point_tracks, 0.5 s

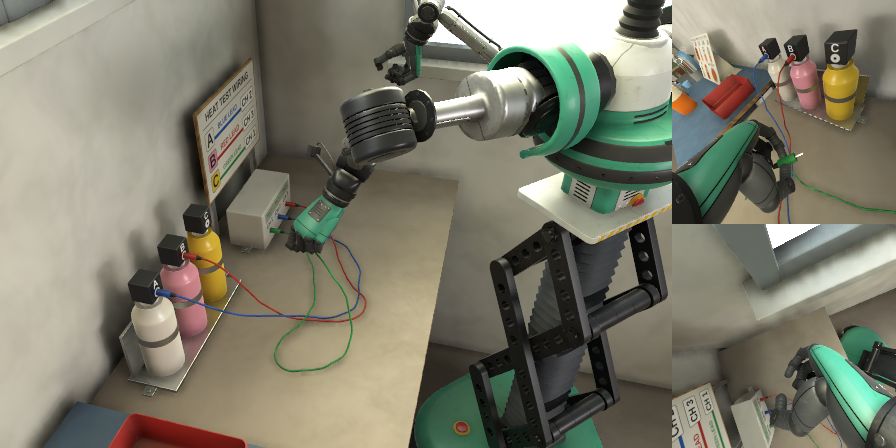R 111 -373 1501, -81 47 36, 55 35 76, 14, tips 17 26 106, 17 68 108, 7 43 74, -10 40 66, -21 39 60. L -64 50 1281, -10 65 75, 71 -48 52, 1, tips 18 -34 106, 20 -56 108, 6 -45 63, -10 -42 56, -22 -42 51. Base. Camera 989, 0 -80 -60
0: (420.3, 46.9, 1.457)
1: (375.9, 70.7, 1.488)
2: (382.6, 78.0, 1.514)
3: (0.017, 0.026, 0.106)
4: (0.017, 0.068, 0.108)
5: (0.007, 0.043, 0.074)
6: (-0.010, 0.040, 0.066)
7: (-0.021, 0.039, 0.060)
10: (309.0, 208.9, 1.191)
11: (308.7, 244.0, 1.287)
12: (301.5, 248.9, 1.276)
13: (0.018, -0.034, 0.106)
14: (0.020, -0.056, 0.108)
15: (0.006, -0.045, 0.063)
16: (-0.010, -0.042, 0.056)
17: (-0.022, -0.042, 0.051)
base: (0.000, 0.000, 0.000)

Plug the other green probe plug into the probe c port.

0: (420.3, 46.8, 1.457)
1: (375.9, 70.6, 1.488)
2: (382.6, 78.0, 1.514)
4: (0.017, 0.067, 0.108)
6: (-0.010, 0.041, 0.065)
10: (265.5, 193.7, 1.186)
11: (263.2, 231.4, 1.278)
12: (259.6, 237.6, 1.264)
13: (0.019, -0.042, 0.102)
14: (0.021, -0.048, 0.103)
15: (0.007, -0.045, 0.062)
16: (-0.010, -0.042, 0.057)
